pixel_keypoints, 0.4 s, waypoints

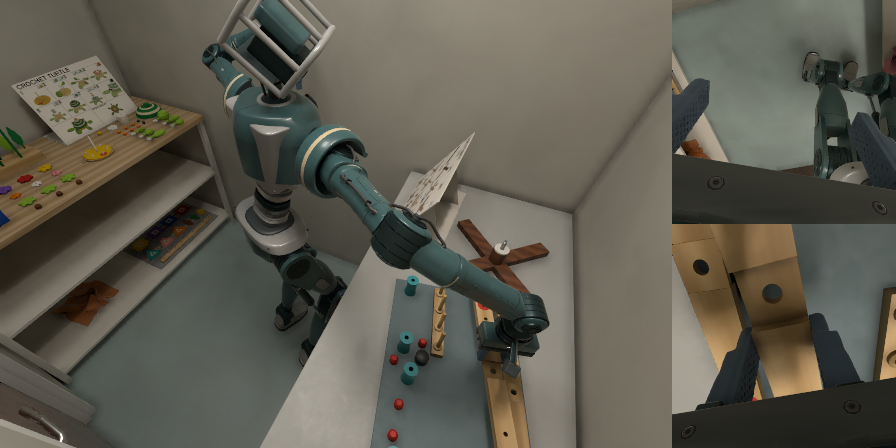R 371 316 785, 1 69 72, -99 -11 12, 39. L -175 -552 1267, 1 70 72, 60 57 -56, 110. Base. Camera 865, 0 -70 -71

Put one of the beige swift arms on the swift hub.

R666594505656631516639639494 L450235500 B500500500
